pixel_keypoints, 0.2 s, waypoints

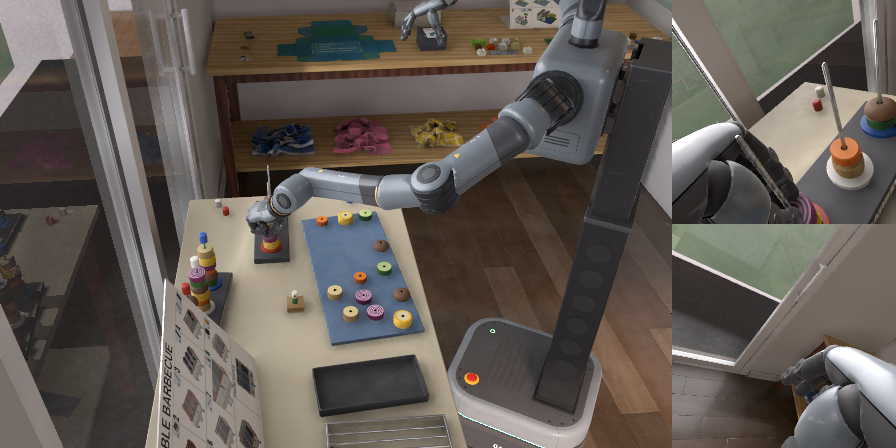R 264 -566 1976, 1 80 60, -89 -27 37, 96, tips 17 -13 122, 29 106 123, 6 107 125, -18 107 121. L -178 15 1730, 9 63 77, 94 22 -28, 5, tips 18 -35 122, 24 -57 124, 6 -55 122, -13 -41 63. Base. Camera 1121, -1 -80 -60

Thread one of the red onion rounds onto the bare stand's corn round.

R587164500602227500566218500 L425465501439510500428506501t499503501i500498501m500495503r500500502
